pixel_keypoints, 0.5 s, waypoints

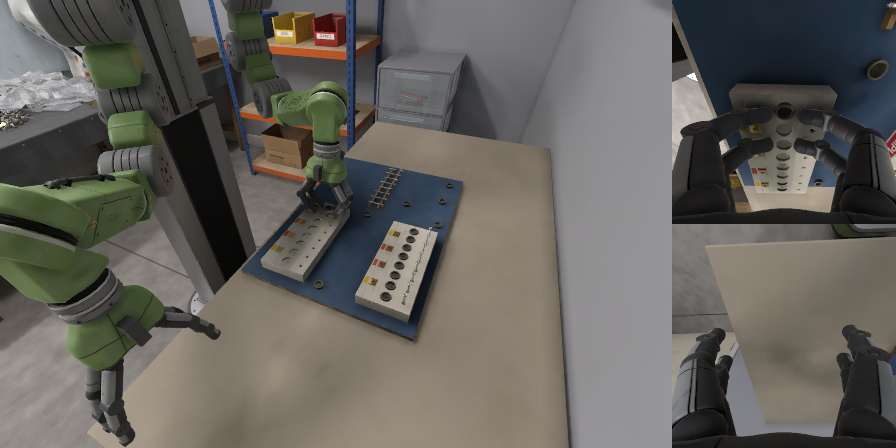R -235 205 424, 19 79 58, 45 -60 67, 126, tips 18 -74 147, 18 74 147, -18 74 147, -18 -74 147. L -28 -30 768, -4 85 53, 90 26 -35, 24, tips 18 21 130, 18 -20 131, -18 -19 130, -18 19 130. Base. Camera 516, -3 -75 -66

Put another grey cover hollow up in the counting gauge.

R277641500 L559385544t500500500i500499500m500499500r500500500 B500500500
